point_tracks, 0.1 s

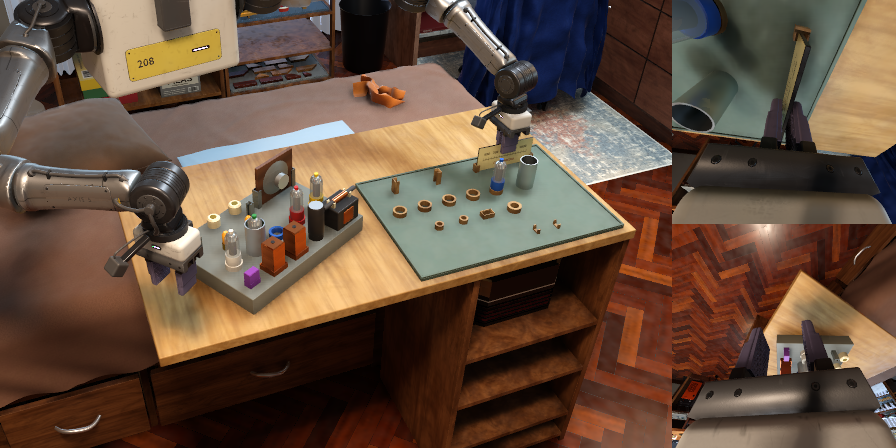R -267 89 1246, -2 78 62, -89 -30 35, 42. L 408 -188 1823, 0 80 60, -37 -56 74, 9. Base. Camera 1829, 1 -78 -62
0: (163.5, 219.5, 1.172)
1: (188.2, 283.1, 1.235)
2: (157.3, 270.9, 1.257)
10: (511.9, 99.9, 1.751)
11: (501.9, 141.8, 1.834)
12: (508.4, 147.7, 1.812)
base: (0.000, 0.000, 0.000)

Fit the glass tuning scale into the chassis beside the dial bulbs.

10: (511.9, 99.8, 1.751)
11: (502.9, 142.6, 1.831)
12: (507.4, 146.7, 1.816)
